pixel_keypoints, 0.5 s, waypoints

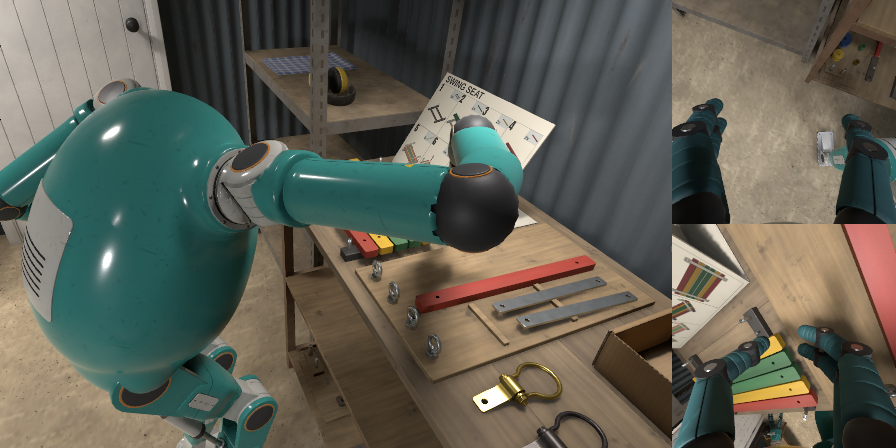R 243 -6 943, 8 58 81, -13 81 -57, 30, tips 0 -24 145, 12 23 147, -12 23 147. L -457 82 1401, 36 54 76, 65 43 -62, 126, tips 0 75 145, 12 -74 147, -12 -74 147. Base. Camera 1441, 3 -83 -55

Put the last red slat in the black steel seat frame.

R709476441675529437688554436t500500500i500500500m500500500 L325507500
